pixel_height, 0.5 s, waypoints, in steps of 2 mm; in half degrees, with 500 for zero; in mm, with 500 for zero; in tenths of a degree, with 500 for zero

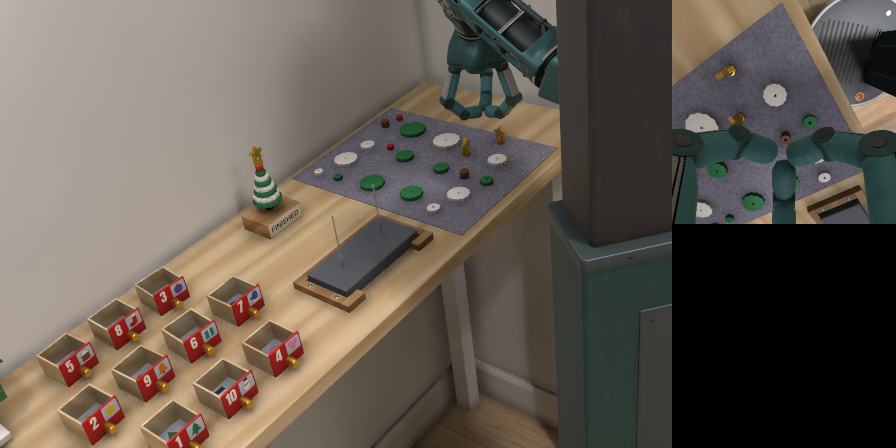R 120 645 1199, 0 100 0, -25 0 -97, 9, tips 0 -15 134, 10 6 133, -10 6 133. Base. Camera 1592, -10 55 83, 99 17 0

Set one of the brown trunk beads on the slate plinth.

R462166436500435501510t500498503i506503504m494503504 B500500500
